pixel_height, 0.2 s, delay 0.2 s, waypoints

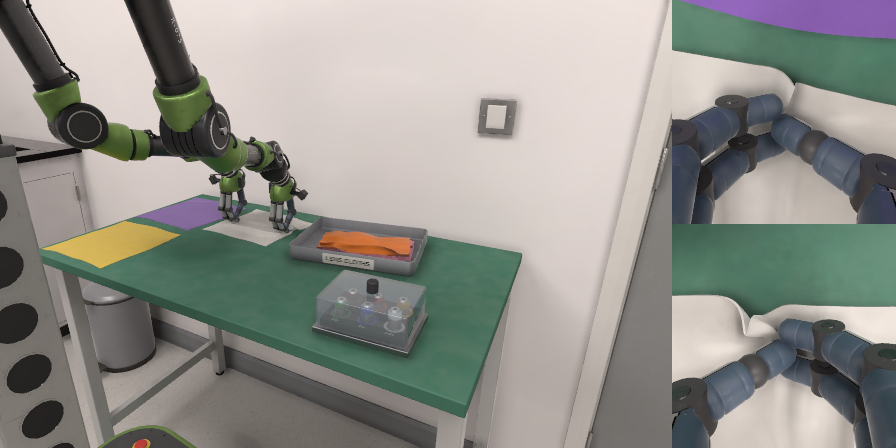R -152 454 1196, 0 100 0, -49 0 -87, 0, tips 0 -2 141, 12 5 144, -12 3 144. L -318 454 1290, -1 100 -2, 49 2 87, 0, tips 0 1 141, 12 -9 144, -12 -4 144. Base. Camera 469, 0 35 94, 100 0 0

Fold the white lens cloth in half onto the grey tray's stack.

R284227014t500514492i500488494m500488494 L234217012500499500500t500487492i500513494m500513494 B500501500
